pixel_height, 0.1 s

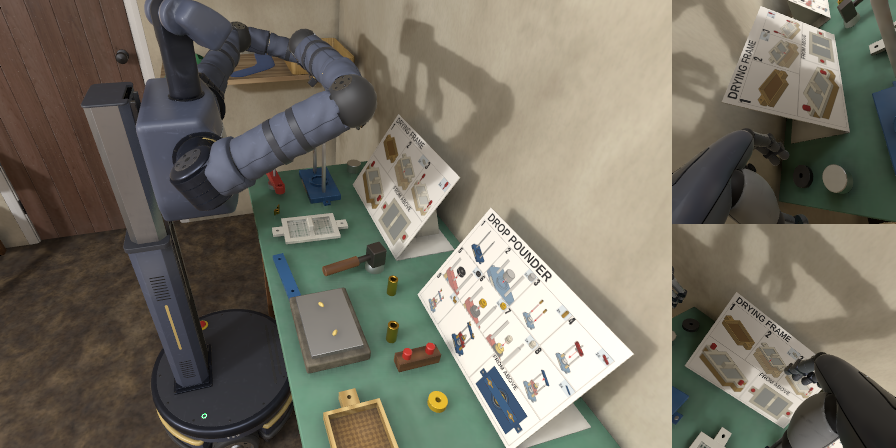R 28 472 1087, 0 100 0, 96 0 26, 96, tips 15 -12 123, 21 106 124, 4 106 125, -13 107 122, -28 104 102. L 70 646 1447, 11 99 13, -74 0 68, 68, tips 15 -6 124, 23 -88 126, 6 -89 125, -10 -40 66, -22 -39 59. Base. Camera 837, 1 61 79, 100 -2 0

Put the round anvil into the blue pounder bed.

R341116365 L352120199500482500501t500500500i499500500m501500500r500500500l500500500 B500500500
